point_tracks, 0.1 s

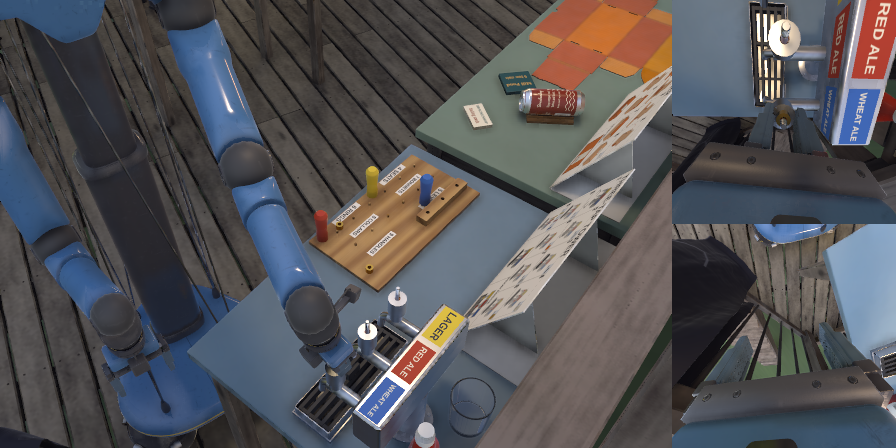R -384 304 1329, 3 65 76, 84 -43 33, 94. L 1 252 1213, 19 53 83, 66 56 -51, 29. Base. Camera 1341, -4 -65 -76
0: (127.9, 343.5, 1.238)
1: (117.3, 388.8, 1.310)
2: (170.3, 360.1, 1.348)
10: (322.1, 334.9, 1.114)
11: (344.4, 369.3, 1.201)
12: (326.7, 351.6, 1.226)
base: (0.000, 0.000, 0.000)

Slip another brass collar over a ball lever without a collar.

0: (128.1, 343.5, 1.238)
1: (117.4, 388.8, 1.310)
2: (170.5, 360.0, 1.348)
10: (321.5, 329.6, 1.102)
11: (344.1, 364.8, 1.189)
12: (326.2, 347.0, 1.214)
